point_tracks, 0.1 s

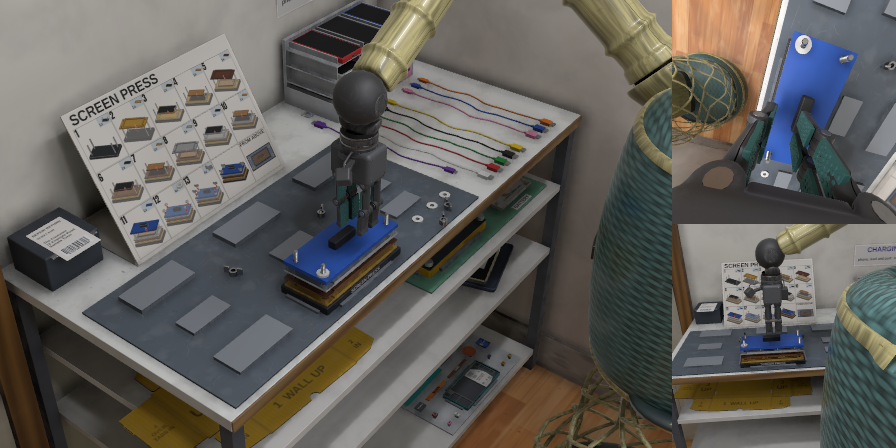R 37 -13 1655, 0 81 59, -79 -36 49, 29. Base. Camera 1107, 0 -81 -59
0: (357.8, 156.2, 1.584)
1: (368.1, 220.4, 1.643)
2: (345.3, 210.1, 1.667)
base: (0.000, 0.000, 0.000)

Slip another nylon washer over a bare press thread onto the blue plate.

0: (374.2, 139.1, 1.613)
1: (384.2, 202.6, 1.672)
2: (361.5, 192.9, 1.696)
